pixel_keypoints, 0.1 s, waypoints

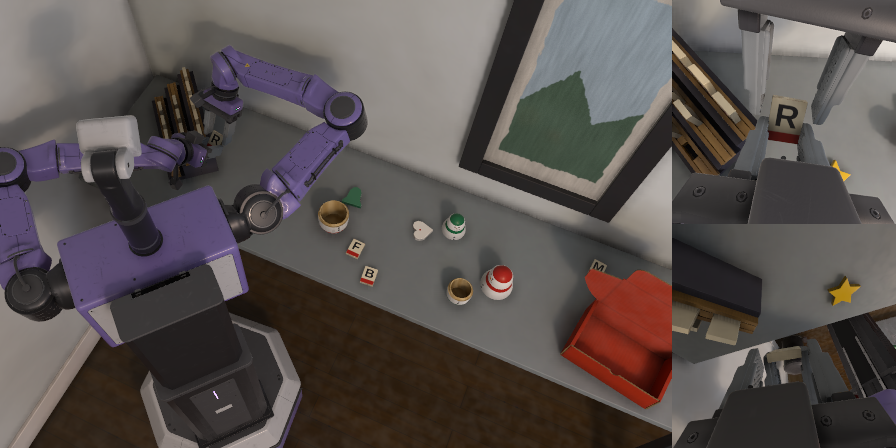R -314 -238 1713, -24 72 65, 83 50 -26, 52. L -331 -207 1717, 40 -20 90, 82 51 -26, 35. Base. Camera 1595, 2 -48 -88

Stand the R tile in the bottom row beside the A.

R388308499377361497386368503 L348389500383388501369377499 B500500500
